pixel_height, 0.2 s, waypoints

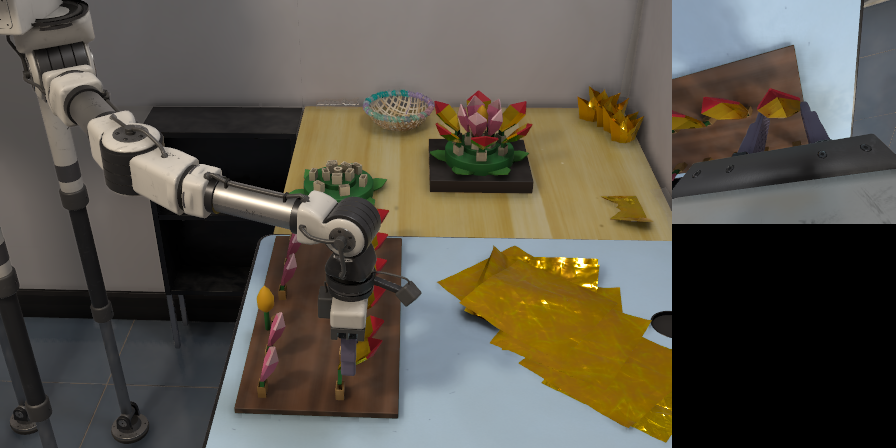R -3 849 977, -3 100 0, -9 -1 -100, 44. Base. Camera 942, -1 54 84, 100 3 0

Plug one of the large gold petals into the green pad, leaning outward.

R348320132500500500498 B500500500
